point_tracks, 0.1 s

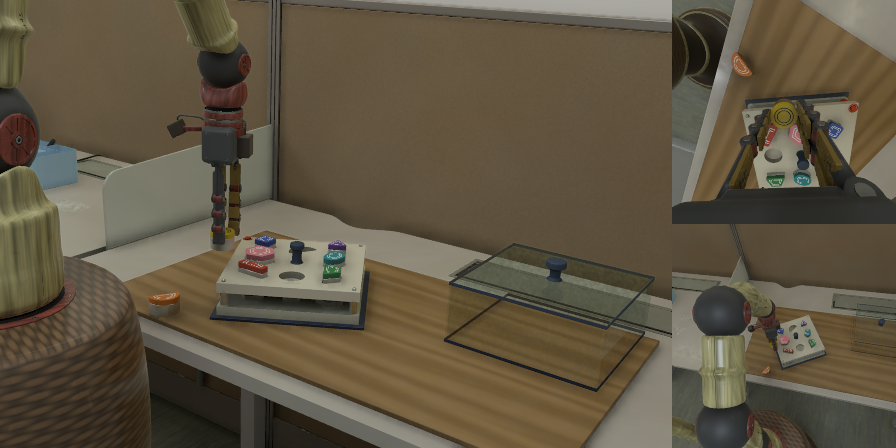R -193 6 1340, -5 95 31, 11 -30 95, 40. Base. Camera 564, 4 -95 -31
0: (222.4, 157.8, 1.303)
1: (217.3, 232.0, 1.312)
2: (226.1, 221.2, 1.368)
base: (0.000, 0.000, 0.000)

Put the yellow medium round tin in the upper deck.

0: (247.7, 161.5, 1.289)
1: (243.9, 236.1, 1.300)
2: (250.4, 226.0, 1.351)
